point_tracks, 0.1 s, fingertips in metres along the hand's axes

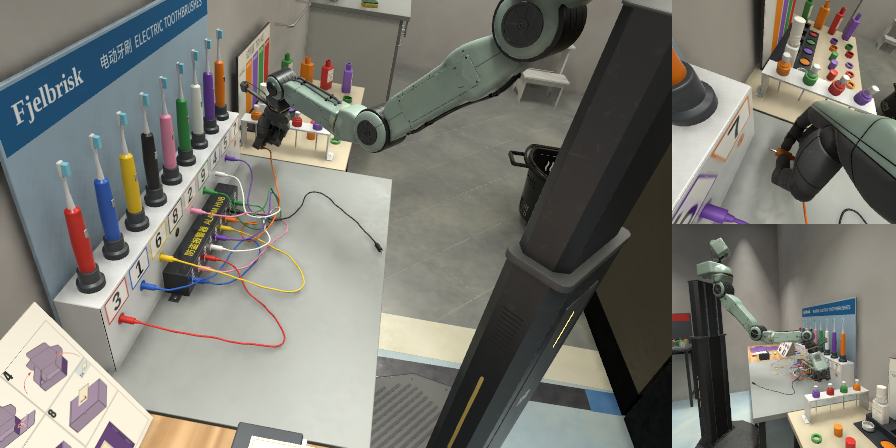R -236 -228 1501, -43 83 35, 18 -30 94, 0, tips 23 42 128, 25 67 132, 8 54 76, -13 52 67. Base. Camera 844, 11 -79 -60
0: (273.1, 112.7, 1.458)
1: (256.8, 148.9, 1.491)
2: (258.9, 147.8, 1.510)
3 thumb: (0.023, 0.042, 0.128)
4 index: (0.025, 0.067, 0.132)
5 middle: (0.008, 0.054, 0.076)
6 ring: (-0.013, 0.052, 0.067)
base: (0.000, 0.000, 0.000)

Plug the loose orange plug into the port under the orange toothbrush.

0: (269.7, 112.0, 1.458)
1: (254.2, 148.5, 1.492)
2: (256.5, 147.5, 1.510)
3 thumb: (0.024, 0.046, 0.126)
4 index: (0.026, 0.062, 0.129)
5 middle: (0.008, 0.053, 0.076)
